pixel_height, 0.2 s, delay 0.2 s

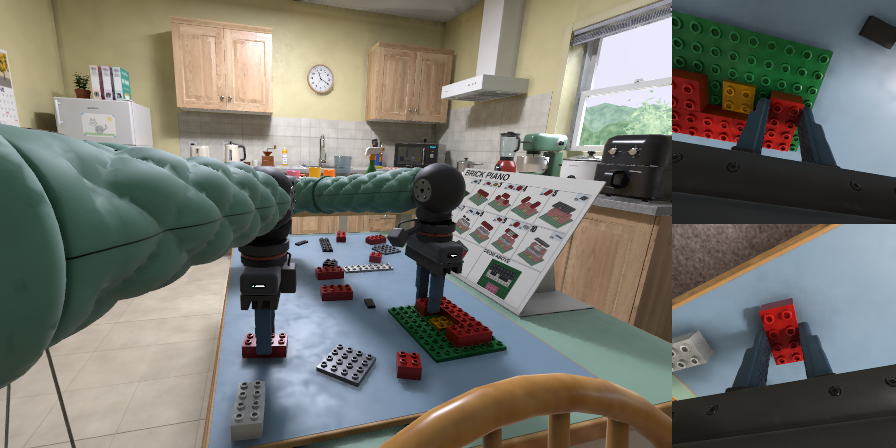R -96 277 436, 0 100 0, -7 0 100, 31. L 179 270 559, 1 100 0, -29 0 96, 31. Camera 309, 1 22 97, 100 -3 0

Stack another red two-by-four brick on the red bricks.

R266337032500500500490 L426303034500500500470
